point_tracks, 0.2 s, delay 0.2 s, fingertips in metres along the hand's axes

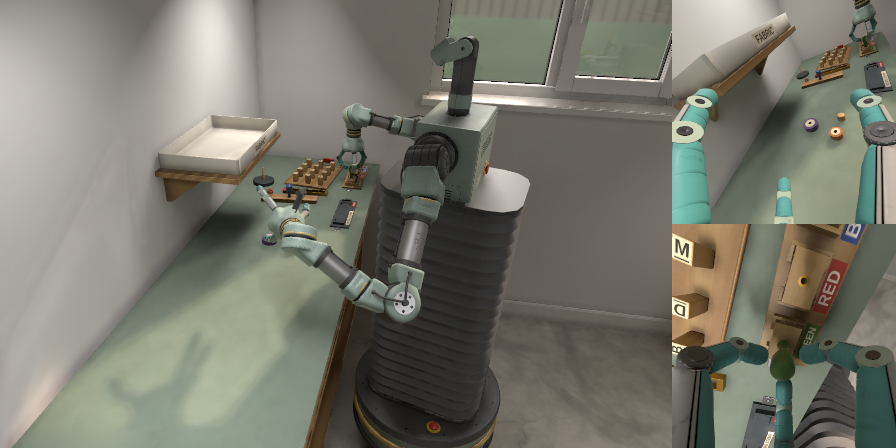R 68 -228 2090, -3 88 48, 91 22 -35, 36, tips 0 -26 133, 23 13 133, -22 13 133. L -160 -34 1372, -32 -30 90, 95 -18 27, 142, tips 0 82 147, 71 -41 147, -71 -41 147. Base. Camera 875, 2 -88 -48
0: (352.3, 141.9, 2.032)
1: (345.0, 167.8, 2.099)
2: (357.1, 170.2, 2.080)
3 thumb: (0.000, -0.026, 0.133)
4 index: (0.023, 0.013, 0.133)
5 middle: (-0.022, 0.013, 0.133)
10: (287.1, 223.9, 1.264)
11: (305.2, 205.8, 1.394)
12: (248.1, 215.8, 1.350)
13 thumb: (0.000, 0.082, 0.147)
14 index: (0.071, -0.041, 0.147)
15 middle: (-0.071, -0.041, 0.147)
base: (0.000, 0.000, 0.000)

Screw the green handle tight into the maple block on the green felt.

0: (352.3, 141.7, 2.032)
1: (346.9, 169.3, 2.084)
2: (355.0, 168.5, 2.095)
3 thumb: (0.000, -0.014, 0.133)
4 index: (0.012, 0.007, 0.133)
5 middle: (-0.012, 0.007, 0.133)
